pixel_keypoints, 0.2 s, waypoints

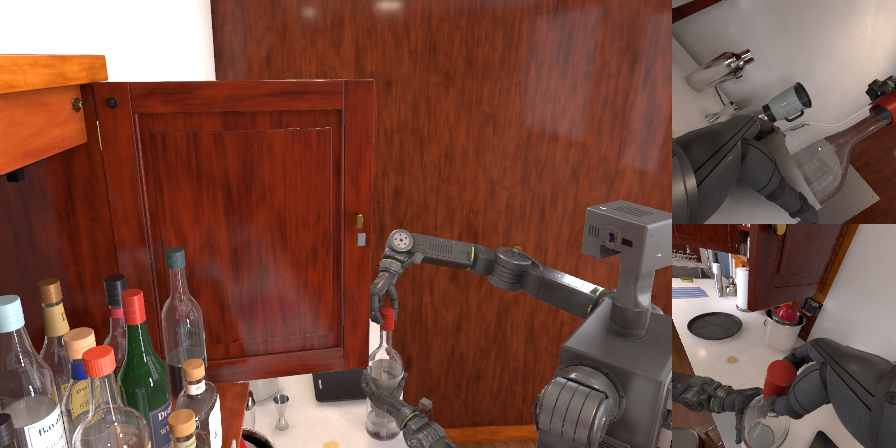R 130 238 1323, 22 97 -9, -87 15 -48, 30, tips 12 20 104, 20 63 105, 5 63 105, -8 35 48, -18 34 43. L 125 395 1364, 3 -59 81, 100 1 -2, 81, tips 13 16 101, 18 -86 105, 4 -86 106, -10 -85 103, -23 -88 85. Camera 1888, 0 -95 -31

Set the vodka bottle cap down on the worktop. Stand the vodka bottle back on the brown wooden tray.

R543553504558621500547625506t501513497i499492499m500493498r500499501l500500500 L549785499563724499528724499t499464505i499520503m500507501r500505501l499501500
